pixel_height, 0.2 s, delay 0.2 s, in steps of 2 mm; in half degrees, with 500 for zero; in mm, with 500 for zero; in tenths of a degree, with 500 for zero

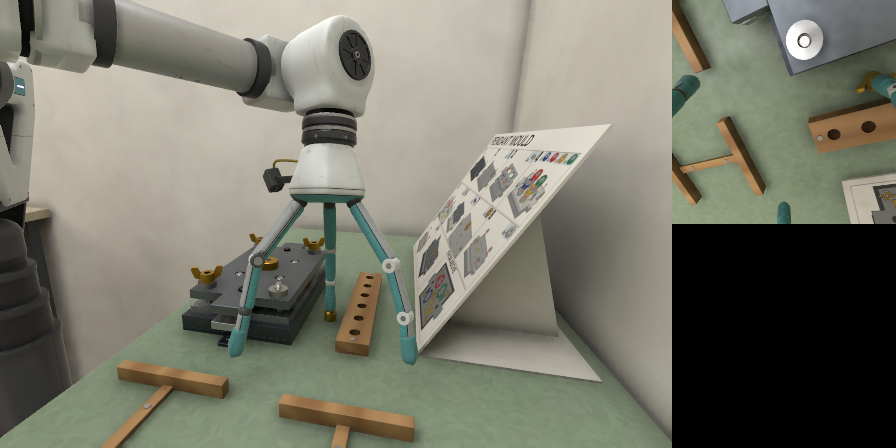R -8 206 329, 0 98 -20, 88 10 46, 175, tips 0 -96 199, 85 50 199, -83 48 200. Base. Camera 1066, 0 24 97, 100 -2 0

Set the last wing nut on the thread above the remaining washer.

R312346429499500500500i498498501m500500499 B500500500
